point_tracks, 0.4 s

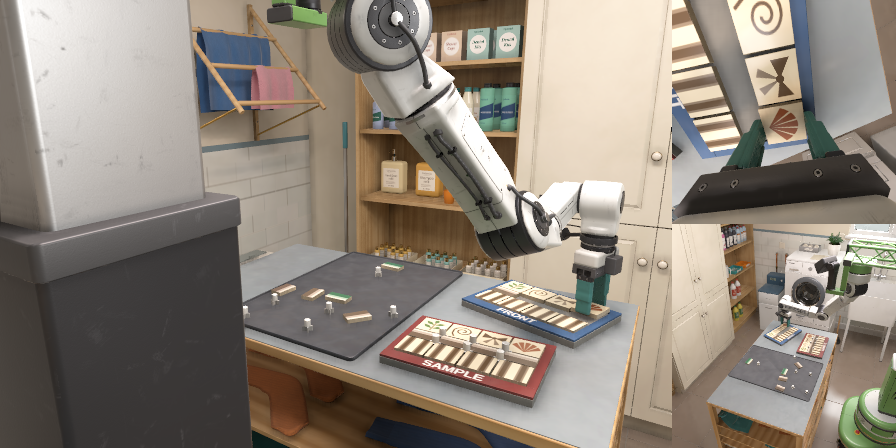R 541 169 1063, 2 97 24, 80 -16 58, 55. Base. Camera 472, -2 -97 -24
0: (596.3, 248.4, 1.034)
1: (581.0, 307.1, 1.041)
2: (598.8, 298.2, 1.085)
base: (0.000, 0.000, 0.000)

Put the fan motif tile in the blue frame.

0: (597.0, 251.0, 1.035)
1: (579.8, 310.6, 1.038)
2: (601.2, 299.8, 1.090)
